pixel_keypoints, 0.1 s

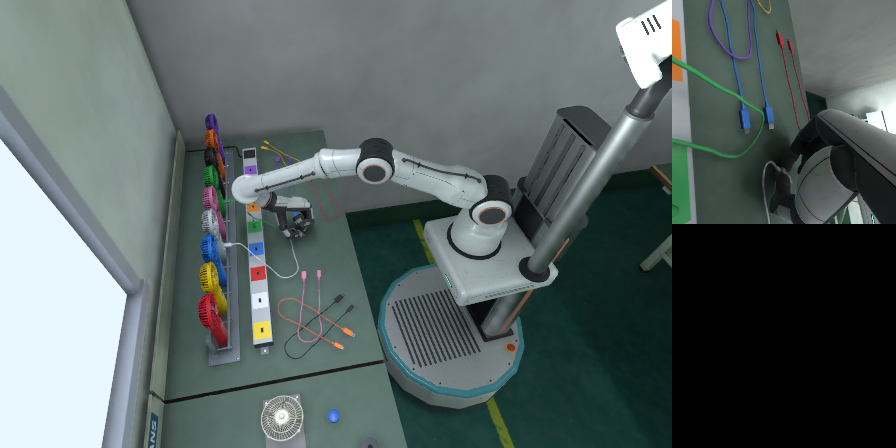R -123 39 1438, 29 85 44, 68 -51 53, 0, tips 24 52 154, 26 78 157, 9 62 97, -14 58 86, -30 57 78. Base. Camera 1137, -1 -64 -77

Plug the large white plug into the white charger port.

R453470498t501503499i500498499m500500501r500500500l500500500 B500500500
